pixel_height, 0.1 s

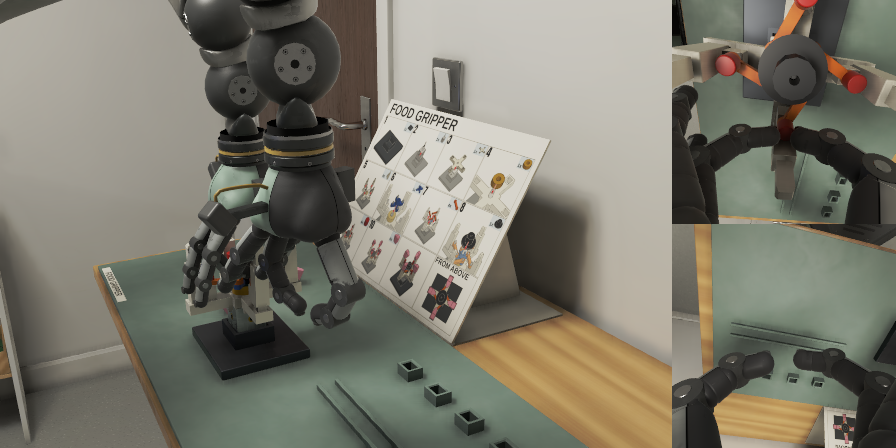R -35 296 610, 1 100 0, -67 0 75, 14, tips 0 -17 129, 23 102 129, 0 15 131, -23 102 129. L -114 348 842, 0 100 0, 88 0 48, 7, tips 0 14 129, 23 -77 145, 0 -11 131, -23 -77 145. Base. Camera 479, -1 32 95, 100 4 0

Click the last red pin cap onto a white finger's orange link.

R308317183500500500501t500500500i500500500m500500500r500500500 L253275129500500500493t500486490i500500500m500522485 B500500500
